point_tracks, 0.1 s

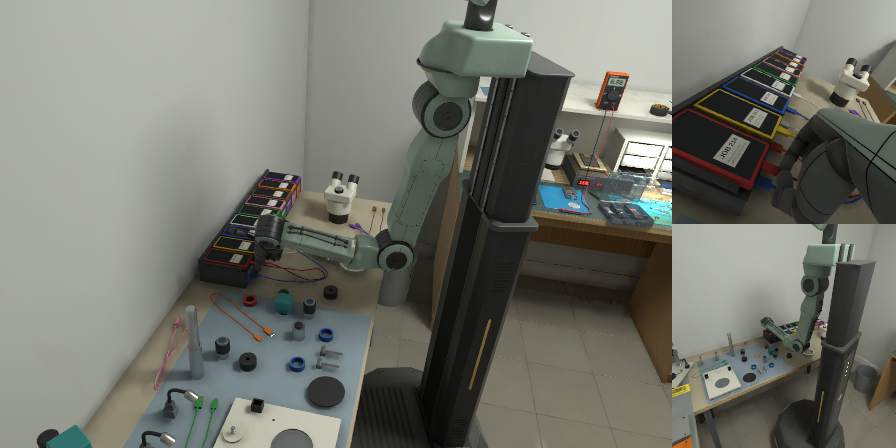R -231 126 1547, -30 78 55, 24 -49 83, 0, tips 22 46 129, 25 63 131, 8 54 76, -13 52 68. Base. Camera 1745, 6 -85 -52
0: (268.5, 234.3, 1.481)
1: (258.2, 266.2, 1.539)
2: (260.6, 262.5, 1.555)
3: (0.022, 0.046, 0.129)
4: (0.025, 0.063, 0.131)
5: (0.008, 0.054, 0.076)
6: (-0.013, 0.052, 0.068)
base: (0.000, 0.000, 0.000)

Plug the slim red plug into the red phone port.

0: (268.3, 234.3, 1.481)
1: (257.9, 266.2, 1.538)
2: (260.3, 262.5, 1.555)
3: (0.023, 0.042, 0.128)
4: (0.024, 0.070, 0.130)
5: (0.008, 0.052, 0.084)
6: (-0.013, 0.049, 0.076)
